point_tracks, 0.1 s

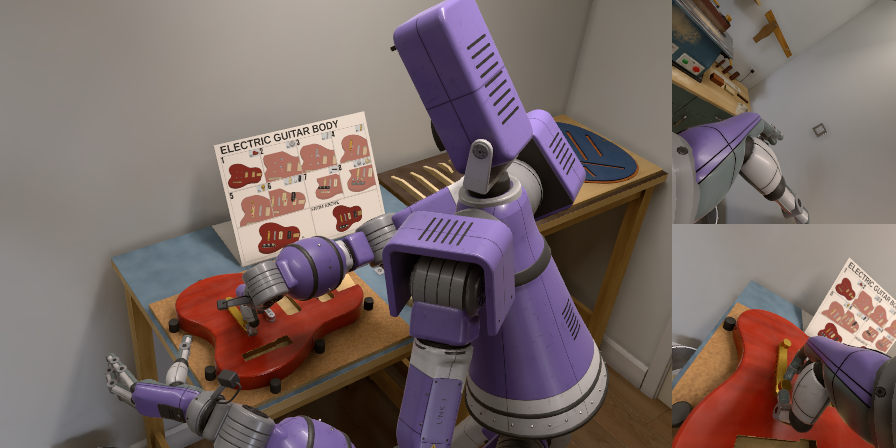R -182 215 1604, -4 82 57, -28 -55 78, 6, tips 17 32 106, 18 60 107, 7 45 63, -10 43 56. L -291 201 1198, -32 -57 76, 95 -25 21, 96, tips 15 12 123, 21 -106 124, 4 -106 125, -13 -107 122. Base. Camera 1181, 5 -81 -58
0: (246.4, 281.1, 1.536)
1: (249.0, 329.9, 1.594)
2: (246.7, 321.8, 1.614)
3: (0.017, 0.032, 0.106)
4: (0.018, 0.060, 0.107)
5: (0.007, 0.045, 0.063)
6: (-0.010, 0.043, 0.056)
10: (160.2, 409.0, 1.107)
11: (185.7, 341.0, 1.210)
12: (111.7, 361.8, 1.186)
13: (0.015, 0.012, 0.123)
14: (0.021, -0.106, 0.124)
15: (0.004, -0.106, 0.125)
16: (-0.013, -0.107, 0.122)
base: (0.000, 0.000, 0.000)

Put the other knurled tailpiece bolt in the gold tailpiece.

0: (246.0, 281.1, 1.536)
1: (248.6, 329.0, 1.597)
2: (246.8, 322.7, 1.612)
3: (0.018, 0.035, 0.104)
4: (0.019, 0.055, 0.105)
10: (160.1, 408.9, 1.107)
11: (185.7, 340.9, 1.210)
12: (111.6, 361.7, 1.186)
